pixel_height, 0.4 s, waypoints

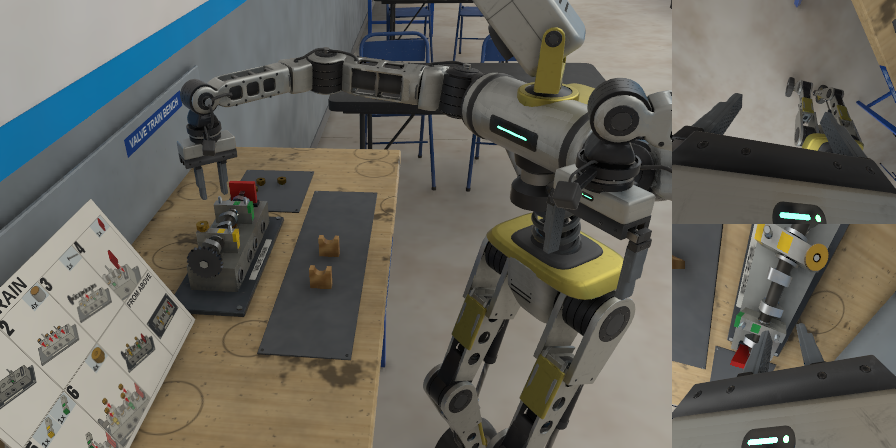R -285 588 1168, 0 100 0, -87 0 -49, 36. L 309 453 654, 0 100 0, -46 0 89, 110. Base. Camera 745, -2 50 86, 100 4 0

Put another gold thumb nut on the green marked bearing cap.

R228168152501406500505 L585263292 B500500500
